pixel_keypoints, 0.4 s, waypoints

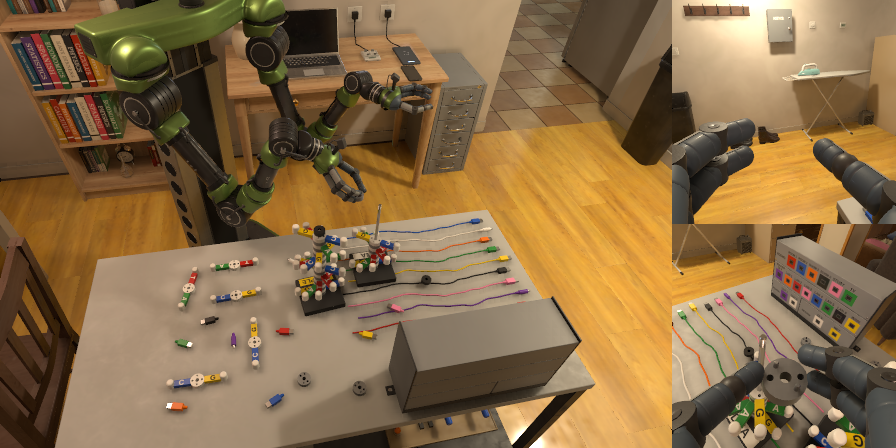R 55 -85 1162, 69 72 1, -46 45 -76, 27, tips 0 -23 146, 12 19 145, -12 23 147. L 293 -397 1426, 100 6 0, -5 81 -59, 43, tips 0 31 145, 12 -30 146, -12 -30 146. Base. Camera 1837, 2 -70 -72

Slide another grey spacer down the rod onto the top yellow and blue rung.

R511408495544453490539460500t500503499i500500500m500495499 L553311500590326498589304502t500500500i500500500m500501500
